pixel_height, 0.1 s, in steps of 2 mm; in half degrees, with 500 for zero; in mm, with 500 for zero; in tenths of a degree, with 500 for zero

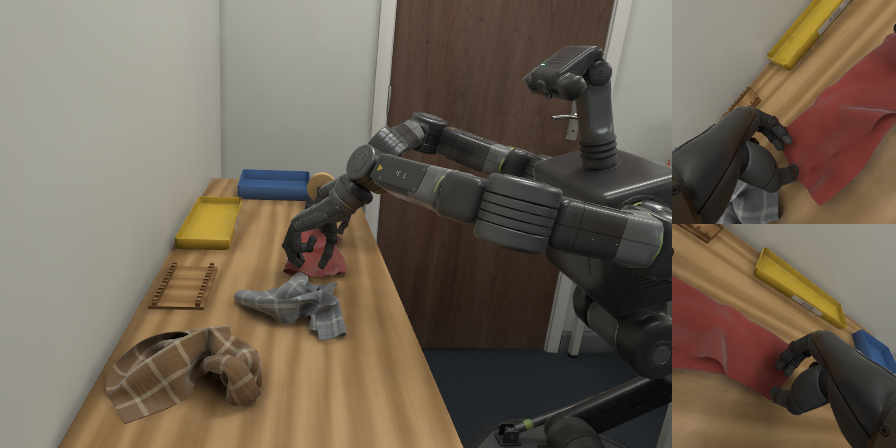R 14 400 1174, -2 100 1, -98 -2 19, 22, tips 15 28 124, 24 66 126, 6 65 125, -10 40 66, -22 39 60. L -26 400 968, -1 100 0, 98 1 -20, 28, tips 15 -25 124, 24 -68 125, 6 -68 125, -10 -40 67, -21 -39 59. Base. Camera 1231, 2 32 95, 100 -6 0

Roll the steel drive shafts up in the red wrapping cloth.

R331228414500500500501t500500501i500500500r500500500l501500499 L310261414500500500501t500499500i500501500m500501500r500499500l500500500 B500500500
